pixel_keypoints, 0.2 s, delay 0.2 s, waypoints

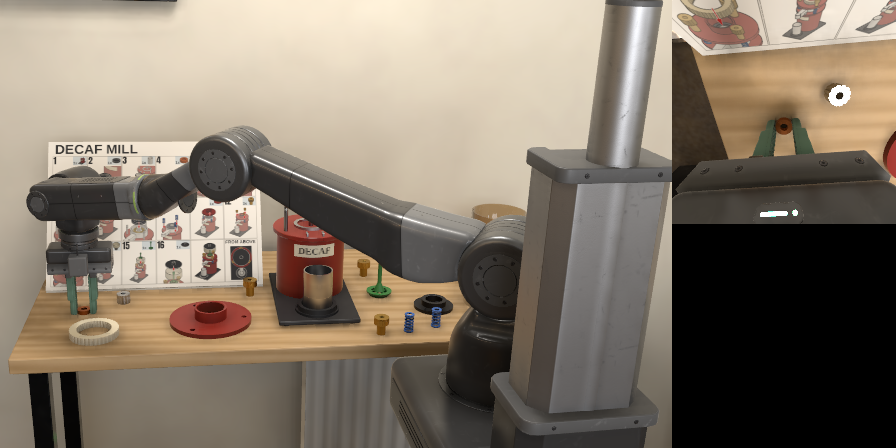R -464 152 1523, -3 95 31, 99 -2 17, 23. Base. Camera 652, 3 -95 -32

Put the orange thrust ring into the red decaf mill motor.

R248512497242605497263604496 B500500499
